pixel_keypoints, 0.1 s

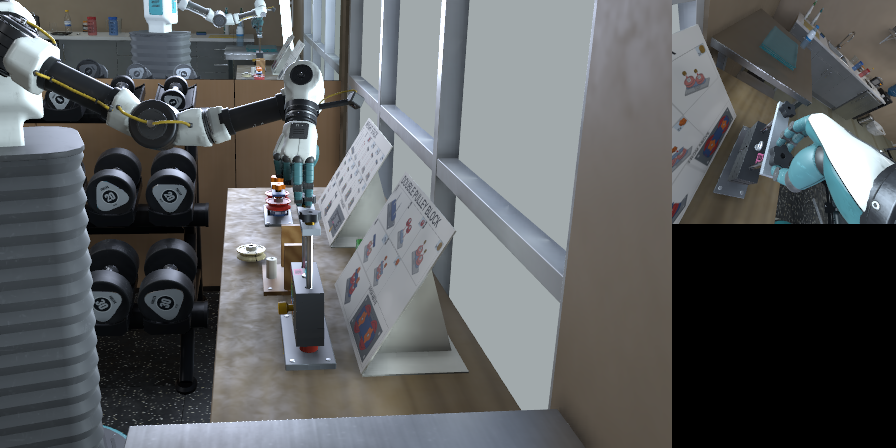R -58 -50 1465, -2 95 30, -8 29 -95, 26, tips 15 26 124, 24 69 125, 6 65 125, -10 42 56, -22 42 51. Base. Camera 661, 2 -95 -30

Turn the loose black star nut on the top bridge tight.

R470363501471453503466463500t500498500i500502500m500502500r500499500l501500500 B500500500
